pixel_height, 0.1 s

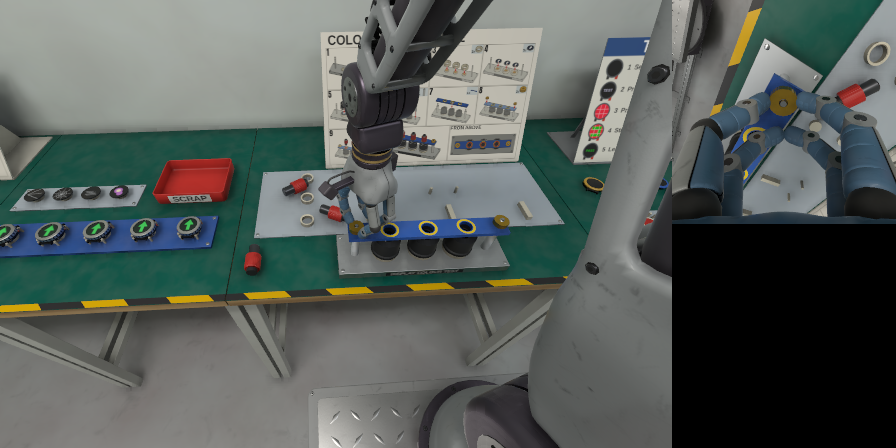R 53 439 365, 0 100 0, -58 0 82, 22, tips 19 -19 147, 18 19 146, -18 7 143, -18 -8 142. Base. Head -4 51. Camera 546, 0 78 63, 100 0 0

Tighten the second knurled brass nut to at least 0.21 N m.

R365223107500558501485t500511497i500487496m500499499r500501499 B500500500
